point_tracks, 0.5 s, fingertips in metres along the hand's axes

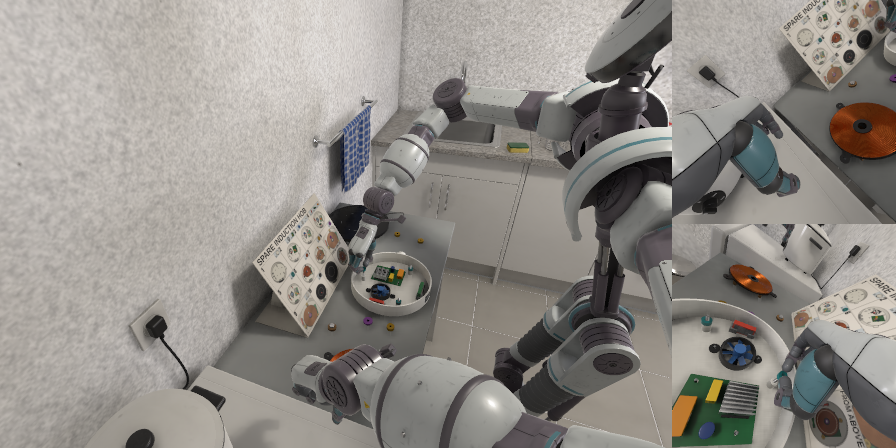R 92 159 1298, 1 83 55, -65 43 -63, 2, tips 24 41 133, 27 71 136, 9 55 84. L -35 379 778, 4 83 56, 77 33 -54, 50, tips 21 -10 153, 21 -106 155, 8 -54 93. Base. Camera 1702, -4 -83 -56
0: (361.6, 240.6, 1.232)
1: (362.6, 266.2, 1.305)
2: (358.9, 269.4, 1.292)
3 thumb: (0.024, 0.041, 0.133)
4 index: (0.027, 0.071, 0.136)
5 middle: (0.009, 0.055, 0.084)
10: (314.5, 366.8, 0.711)
11: (330.9, 410.8, 0.759)
12: (306.4, 391.4, 0.797)
13 thumb: (0.021, -0.010, 0.153)
14 index: (0.021, -0.106, 0.155)
15 middle: (0.008, -0.054, 0.093)
base: (0.000, 0.000, 0.000)

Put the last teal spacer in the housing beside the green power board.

0: (360.4, 239.7, 1.239)
1: (362.4, 266.6, 1.306)
2: (359.0, 269.3, 1.293)
3 thumb: (0.025, 0.043, 0.132)
4 index: (0.028, 0.068, 0.135)
5 middle: (0.009, 0.055, 0.085)
10: (314.7, 366.3, 0.711)
11: (330.9, 410.4, 0.760)
12: (306.5, 391.0, 0.797)
15 middle: (0.008, -0.054, 0.092)
